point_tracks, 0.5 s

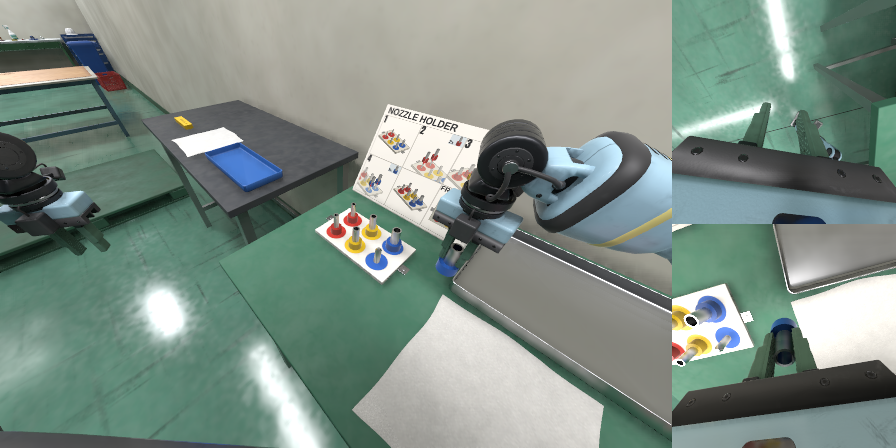R 226 62 433, 0 74 68, 67 50 -54, 22. L -524 49 478, 0 74 67, 98 -15 16, 35. Base. Head 3 43. Camera 476, 0 -73 -68
0: (479.2, 206.0, 0.351)
1: (441.9, 248.8, 0.444)
2: (463.0, 261.5, 0.421)
10: (39.0, 200.3, 0.397)
11: (104.0, 243.6, 0.482)
12: (74.3, 247.9, 0.473)
base: (0.000, 0.000, 0.000)
head: (0.049, 0.749)

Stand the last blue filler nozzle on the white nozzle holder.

0: (405.0, 182.8, 0.406)
1: (389.2, 227.8, 0.493)
2: (396.9, 232.4, 0.482)
10: (38.9, 200.2, 0.397)
11: (104.1, 243.4, 0.482)
12: (74.3, 247.8, 0.473)
